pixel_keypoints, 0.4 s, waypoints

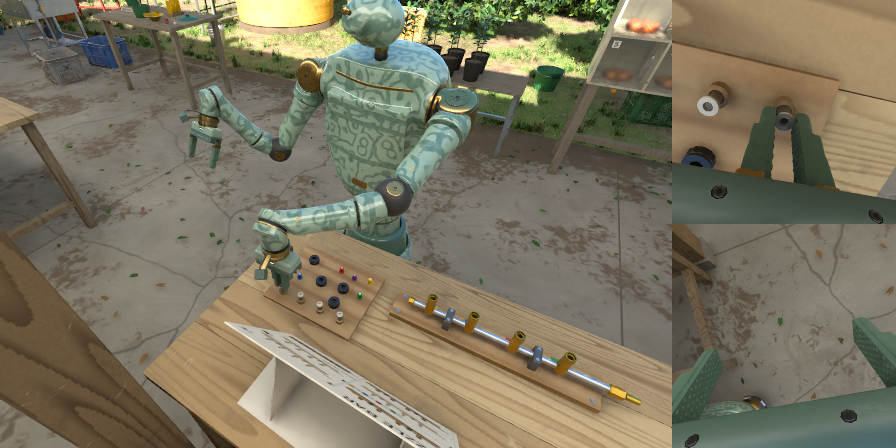R -475 -229 1224, -29 91 30, -80 -40 45, 110. L -145 160 932, 0 74 67, -86 -34 38, 15. Base. Camera 791, 0 -74 -67

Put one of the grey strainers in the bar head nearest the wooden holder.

L442523461443569463452575466 B500500500
